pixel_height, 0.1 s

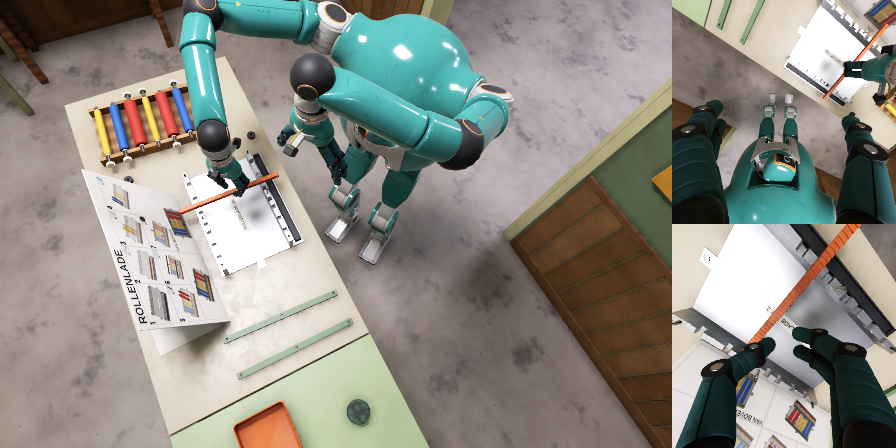R -222 1028 565, 1 100 0, 94 0 -34, 18, tips 0 -18 145, 12 17 146, -12 18 147. L -4 747 485, 0 100 0, -84 0 55, 126, tips 0 75 145, 12 -74 147, -12 -74 147. Base. Camera 1147, 6 91 41, 100 -7 0

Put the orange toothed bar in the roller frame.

R230185118500456500501t500499500i500501500m500501500 L310157400
